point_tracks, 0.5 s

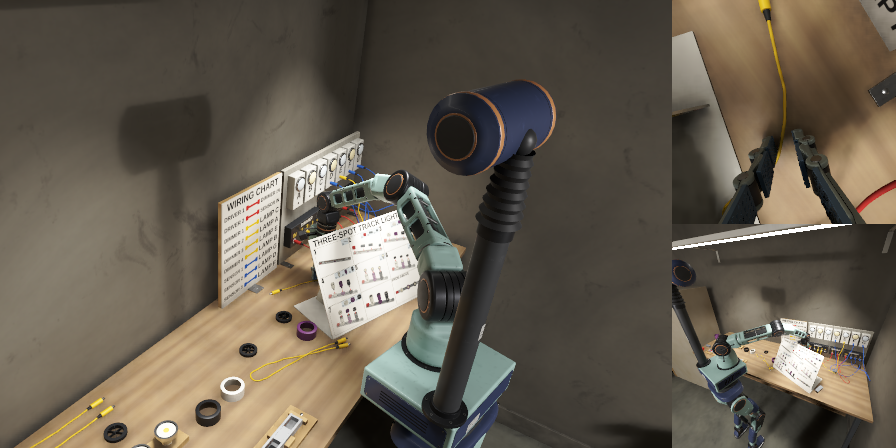R -58 177 1789, -14 89 44, -64 -42 64, 25. Base. Camera 1036, 10 -87 -48
0: (322.7, 244.3, 1.737)
1: (322.2, 278.3, 1.775)
2: (313.9, 271.9, 1.804)
base: (0.000, 0.000, 0.000)

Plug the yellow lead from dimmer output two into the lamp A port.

0: (322.9, 241.8, 1.733)
1: (322.4, 276.0, 1.771)
2: (314.0, 269.5, 1.801)
